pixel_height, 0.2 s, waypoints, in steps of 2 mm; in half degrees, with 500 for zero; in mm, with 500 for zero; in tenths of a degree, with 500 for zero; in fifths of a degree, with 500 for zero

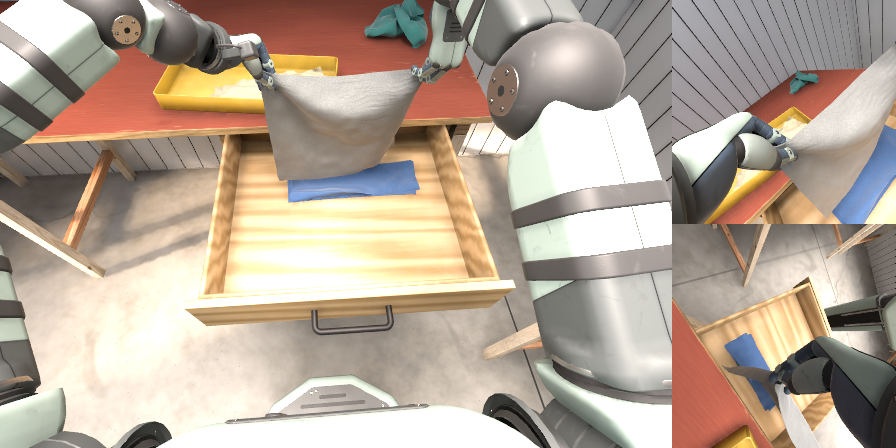R 159 335 527, -24 83 50, 17 55 -82, 0, tips 11 45 101, 17 34 102, 3 45 106, -11 38 102. L -113 354 511, 39 92 8, -13 14 -98, 0, tips 13 -37 104, 18 -42 106, 3 -39 106, -11 -38 102. Base. Head -4 58. Camera 1370, 0 85 53, 100 0 0

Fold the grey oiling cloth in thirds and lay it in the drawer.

R426073513t507526480i497483489m501485492r500501500 L272089503500500500500t507462473i496525486m501514491r500500500 B500500500 E500499
